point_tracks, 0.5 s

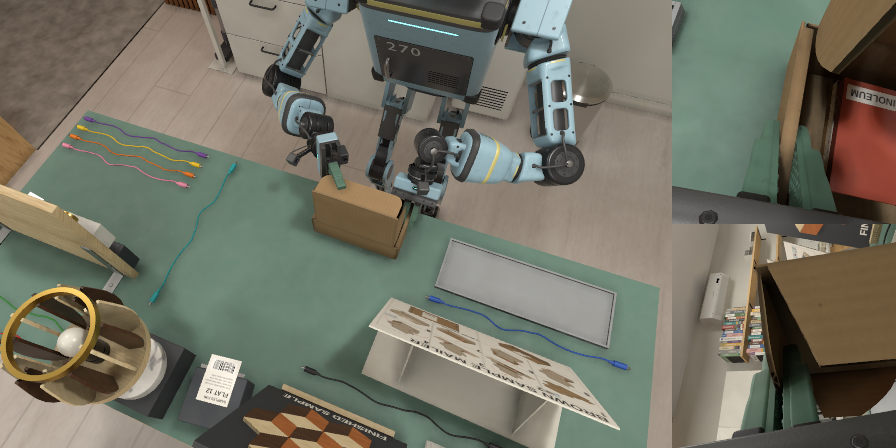R 10 -86 1020, 29 77 -57, -1 59 80, 2. L 177 1 1124, -20 88 44, -92 -32 23, 9. Base. Camera 1913, -6 -47 -88
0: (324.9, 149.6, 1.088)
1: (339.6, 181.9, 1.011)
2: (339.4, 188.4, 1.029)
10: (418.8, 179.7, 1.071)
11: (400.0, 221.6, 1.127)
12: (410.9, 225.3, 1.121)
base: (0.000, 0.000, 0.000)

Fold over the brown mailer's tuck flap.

0: (325.6, 151.5, 1.092)
1: (340.2, 179.6, 1.004)
2: (339.5, 192.8, 1.039)
10: (418.7, 179.7, 1.071)
11: (396.5, 220.3, 1.129)
12: (413.8, 226.3, 1.119)
